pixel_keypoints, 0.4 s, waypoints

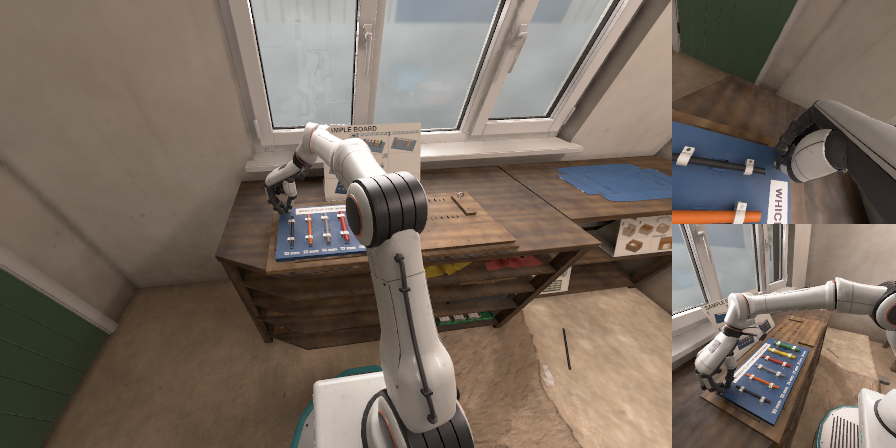R -187 -57 833, 1 75 67, -98 -12 15, 0, tips 22 60 176, 30 85 178, 6 75 174, -14 57 94, -31 56 84. Base. Head -7 42. Camera 578, 0 -74 -67

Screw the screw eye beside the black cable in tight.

R442433500451476498446474502t500517494i500500500m500492496r500500500l500500500 B500500500 E500500
